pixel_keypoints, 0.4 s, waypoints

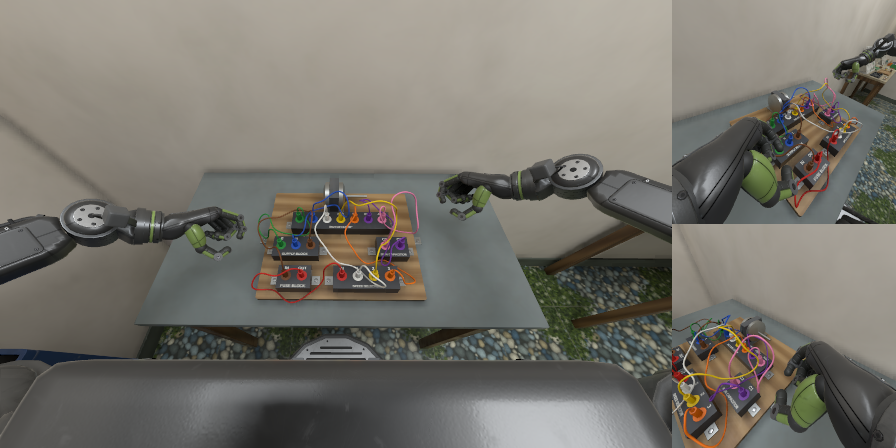R 263 -36 550, -54 65 53, -40 -76 52, 12, tips 17 28 106, 17 66 108, 6 44 74, -10 41 66, -21 39 60. L -212 48 490, 63 66 41, -45 74 -50, 11, tips 18 -28 107, 17 -66 108, 6 -43 75, -10 -40 66, -21 -39 59. Base. Head 0 56. Camera 589, 0 -56 -83

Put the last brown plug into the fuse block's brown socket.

R651419501612486497602468504t499499500i499500500m500500500r500500500l500500500 L334435518380501534387489527t500500500i500500500m500500500r500500500l500500500 B500500500 E500499
